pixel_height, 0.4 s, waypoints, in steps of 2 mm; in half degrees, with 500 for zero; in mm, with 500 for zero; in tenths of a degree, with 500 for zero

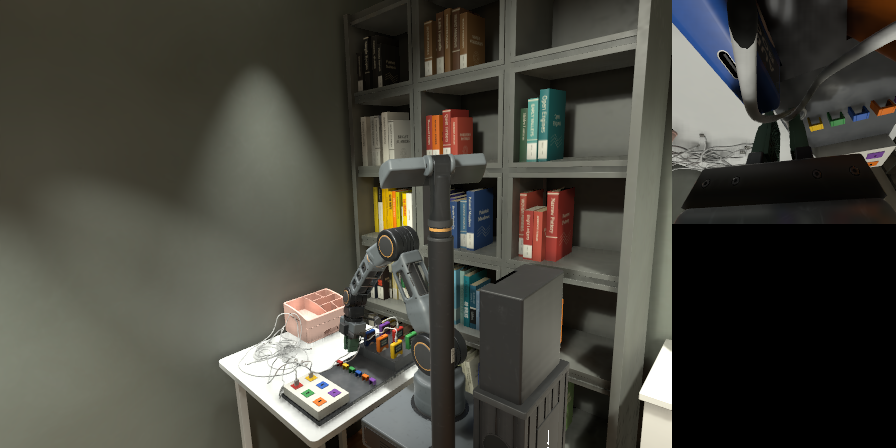R 11 695 1288, -14 99 -9, 51 -1 -86, 15. Base. Camera 762, -1 18 98, 100 6 0

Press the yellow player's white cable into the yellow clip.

R350348029500500500495 B500500500
